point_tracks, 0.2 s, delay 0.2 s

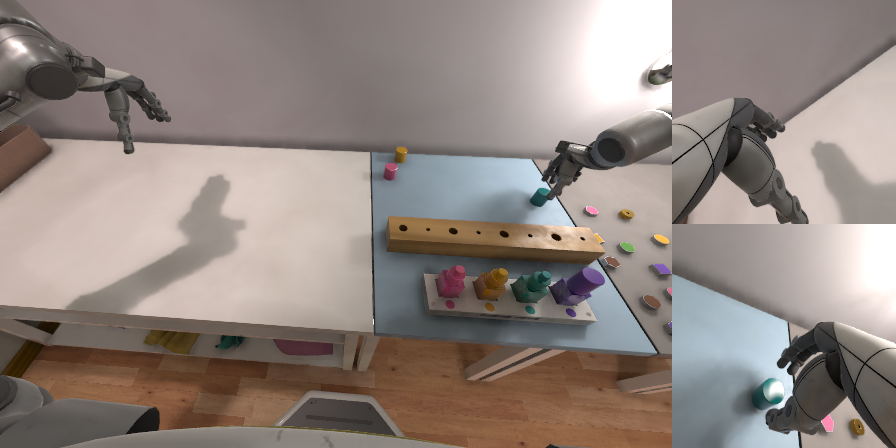R 569 -101 701, 0 64 77, 46 -69 57, 55, tips 13 15 134, 26 86 136, 7 86 135, -11 44 71. L -397 -197 558, 0 64 77, -7 77 -64, 104, tips 9 10 133, 25 -112 135, 6 -113 135, -11 -113 131. Base. Camera 538, 0 -64 -77
0: (582.2, 145.9, 0.609)
1: (549.5, 193.8, 0.680)
2: (549.4, 176.6, 0.723)
3: (0.013, 0.015, 0.134)
4: (0.026, 0.086, 0.136)
5: (0.007, 0.086, 0.135)
6: (-0.011, 0.044, 0.071)
10: (109.5, 67.5, 0.466)
11: (130.1, 146.7, 0.518)
12: (161.3, 114.9, 0.597)
13: (0.009, 0.010, 0.133)
14: (0.025, -0.112, 0.135)
15: (0.006, -0.113, 0.135)
16: (-0.011, -0.113, 0.131)
base: (0.000, 0.000, 0.000)

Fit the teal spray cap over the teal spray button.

0: (574.4, 154.6, 0.628)
1: (543.5, 198.5, 0.703)
2: (543.6, 184.8, 0.738)
3: (0.014, 0.021, 0.134)
4: (0.026, 0.077, 0.136)
5: (0.007, 0.078, 0.135)
6: (-0.011, 0.044, 0.070)
10: (109.4, 67.6, 0.466)
11: (130.1, 146.8, 0.518)
12: (161.2, 114.9, 0.597)
